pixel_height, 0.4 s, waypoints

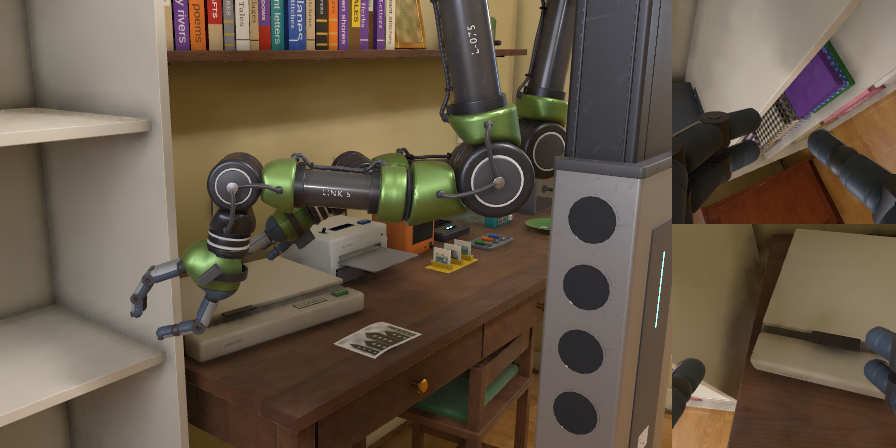R -149 349 1171, -66 64 39, 51 0 86, 105, tips 0 -62 146, 12 60 147, -12 61 147. L -261 375 954, -77 64 0, 64 77 0, 31, tips 0 24 146, 12 -23 147, -12 -23 147. Camera 546, 0 24 97, 100 0 0

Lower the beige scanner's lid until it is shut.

done
